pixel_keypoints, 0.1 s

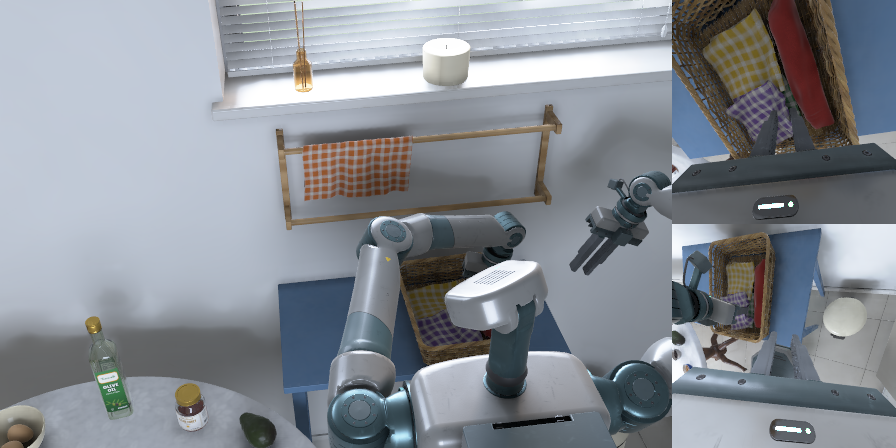R 586 102 1771, -37 69 62, 93 25 28, 27. L 348 223 1877, -19 81 56, 98 22 3, 23. Base. Camera 1364, -5 -81 -58

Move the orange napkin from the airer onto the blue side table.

R773511500 L644563488642621489621616489 B500500500
